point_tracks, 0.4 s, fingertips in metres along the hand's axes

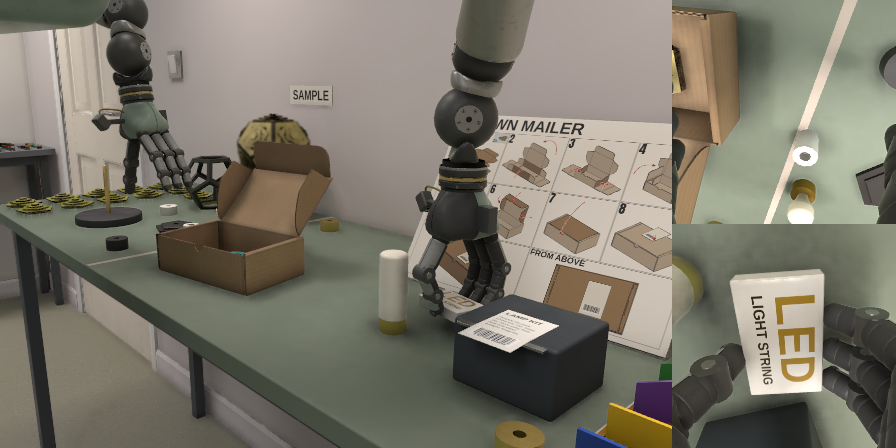R 158 98 786, 0 98 22, 87 -10 47, 46, tips 0 -33 145, 23 31 147, 0 31 147, -23 31 146. L -339 -76 1111, 14 98 13, -78 3 63, 126, tips 0 76 145, 23 -74 146, 0 -74 146, -23 -74 147. Base. Camera 322, 0 -97 -23
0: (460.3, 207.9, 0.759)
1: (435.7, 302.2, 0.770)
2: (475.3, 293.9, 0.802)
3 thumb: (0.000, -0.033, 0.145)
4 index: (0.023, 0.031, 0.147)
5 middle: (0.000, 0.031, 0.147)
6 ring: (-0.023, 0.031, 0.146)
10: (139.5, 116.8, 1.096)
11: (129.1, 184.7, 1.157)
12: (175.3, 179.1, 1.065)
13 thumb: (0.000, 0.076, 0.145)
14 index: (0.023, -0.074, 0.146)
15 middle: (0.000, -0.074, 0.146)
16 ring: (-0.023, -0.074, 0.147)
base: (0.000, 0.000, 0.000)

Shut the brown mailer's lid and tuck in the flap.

0: (464.4, 141.9, 0.744)
1: (444.2, 238.4, 0.758)
2: (474.6, 233.6, 0.784)
3 thumb: (0.000, -0.029, 0.144)
4 index: (0.023, 0.029, 0.146)
5 middle: (0.000, 0.029, 0.146)
6 ring: (-0.023, 0.029, 0.146)
10: (139.2, 116.7, 1.095)
11: (128.8, 184.7, 1.157)
12: (175.1, 179.0, 1.065)
14 index: (0.023, -0.074, 0.147)
15 middle: (0.000, -0.074, 0.147)
16 ring: (-0.023, -0.074, 0.146)
